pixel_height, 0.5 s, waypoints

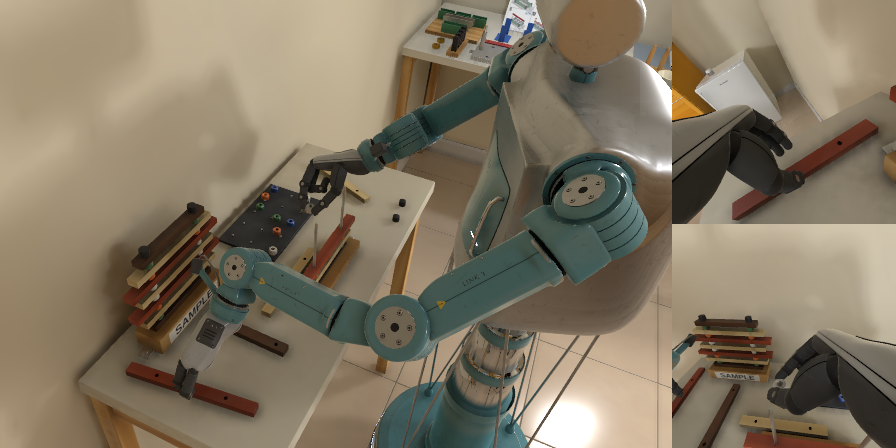R -6 670 838, -40 74 -54, -81 -1 59, 5, tips 15 33 123, 16 59 125, 7 45 63. L -195 840 566, -23 97 7, 30 0 95, 34, tips 15 -23 124, 21 -71 126, 4 -71 125. Camera 892, 4 65 76, 100 -6 0

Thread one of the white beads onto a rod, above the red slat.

R317212219500500500495t501502500i500496499m500499502 L192374052t501500500i500500500
